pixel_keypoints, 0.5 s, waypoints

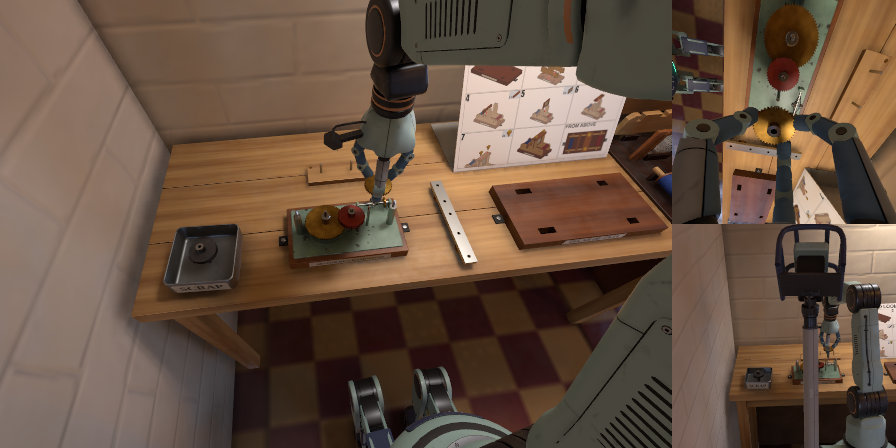R 78 -84 552, 0 55 83, 15 -82 55, 37, tips 0 -39 147, 17 9 146, -17 10 146. Base. Camera 575, 0 -56 -83

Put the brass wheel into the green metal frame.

R546354503536447510538421495t500513497i491491495m508490495 B500500500
